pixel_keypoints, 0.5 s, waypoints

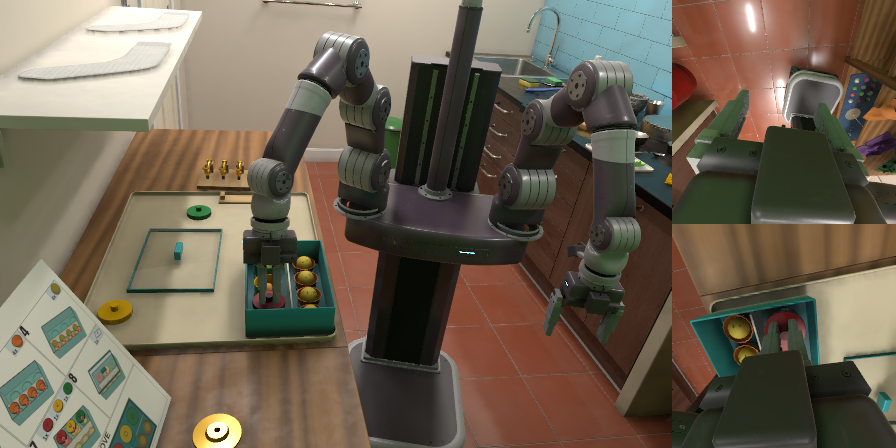R -125 134 969, -5 96 29, -99 0 -17, 14. L 473 211 1022, -8 86 50, -99 -13 7, 94. Base. Camera 681, 8 -86 -50

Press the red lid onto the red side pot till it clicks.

R435529513441617512426618513 L756584501707651501766663501 B500500500
